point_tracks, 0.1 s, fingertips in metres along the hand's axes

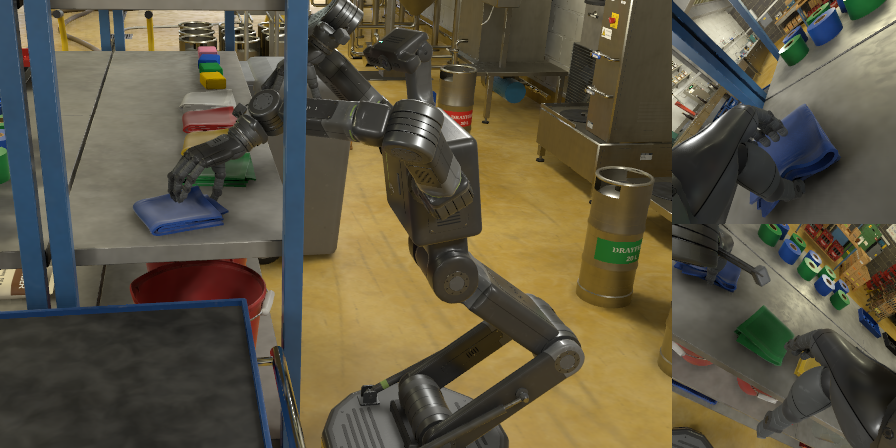R -93 -261 1821, -4 92 39, -98 4 -18, 96, tips 15 -12 123, 21 106 124, 4 106 125, -13 107 122, -28 104 102. L -279 -55 1620, -29 93 25, 84 12 53, 64, tips 15 -7 125, 21 -86 125, 4 -86 125, -12 -84 122, -28 -85 109. Camera 1675, 3 -92 -39
0: (293.9, 50.8, 1.774)
1: (318.8, 104.9, 1.831)
2: (266.7, 105.5, 1.810)
3 thumb: (0.015, -0.012, 0.123)
4 index: (0.021, 0.106, 0.124)
5 middle: (0.004, 0.106, 0.125)
6 ring: (-0.013, 0.107, 0.122)
7 little: (-0.028, 0.104, 0.102)
10: (208.3, 136.9, 1.590)
11: (212.8, 197.7, 1.642)
12: (173.2, 192.0, 1.598)
13 thumb: (0.015, -0.007, 0.125)
14 index: (0.021, -0.086, 0.125)
15 middle: (0.004, -0.086, 0.125)
16 ring: (-0.012, -0.084, 0.122)
17 little: (-0.028, -0.085, 0.109)

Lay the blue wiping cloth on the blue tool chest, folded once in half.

0: (293.9, 50.9, 1.774)
1: (318.7, 105.0, 1.831)
2: (266.7, 105.5, 1.810)
10: (210.7, 137.1, 1.592)
11: (212.1, 197.8, 1.641)
12: (176.8, 192.0, 1.601)
13 thumb: (0.015, -0.013, 0.125)
14 index: (0.021, -0.081, 0.125)
15 middle: (0.004, -0.081, 0.125)
16 ring: (-0.012, -0.079, 0.122)
17 little: (-0.028, -0.081, 0.109)
